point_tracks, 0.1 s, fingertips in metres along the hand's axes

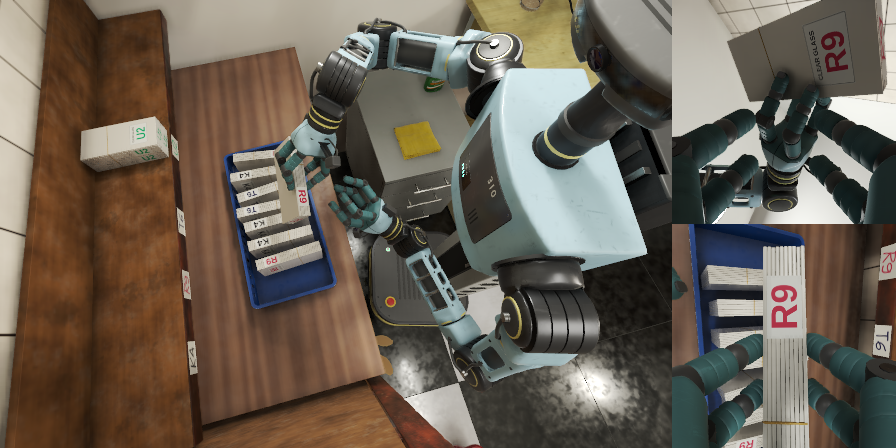R -82 -95 643, -41 64 65, -82 4 -57, 20, tips 19 -18 130, 19 19 131, -19 19 131, -19 -18 131. L 13 -69 681, -78 -51 -36, -19 74 -65, 38, tips 19 28 131, 19 -27 131, -19 -27 131, -19 27 131. Base. Camera 857, 0 -34 -94
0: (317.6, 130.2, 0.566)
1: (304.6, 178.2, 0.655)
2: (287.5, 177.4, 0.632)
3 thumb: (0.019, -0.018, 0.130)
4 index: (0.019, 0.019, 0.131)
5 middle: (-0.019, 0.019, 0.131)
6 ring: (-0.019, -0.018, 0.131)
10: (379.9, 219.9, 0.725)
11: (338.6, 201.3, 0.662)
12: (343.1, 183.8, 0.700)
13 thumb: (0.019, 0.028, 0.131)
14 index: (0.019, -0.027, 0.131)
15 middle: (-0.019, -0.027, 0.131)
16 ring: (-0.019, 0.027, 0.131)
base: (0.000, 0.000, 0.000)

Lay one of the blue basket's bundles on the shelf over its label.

0: (317.7, 83.5, 0.549)
1: (305.0, 139.1, 0.637)
2: (297.8, 142.5, 0.619)
3 thumb: (0.019, 0.004, 0.120)
4 index: (0.019, -0.016, 0.111)
5 middle: (-0.019, -0.015, 0.111)
6 ring: (-0.019, 0.016, 0.112)
10: (375.1, 209.7, 0.723)
11: (336.5, 184.0, 0.660)
12: (341.7, 169.5, 0.701)
13 thumb: (0.019, 0.027, 0.130)
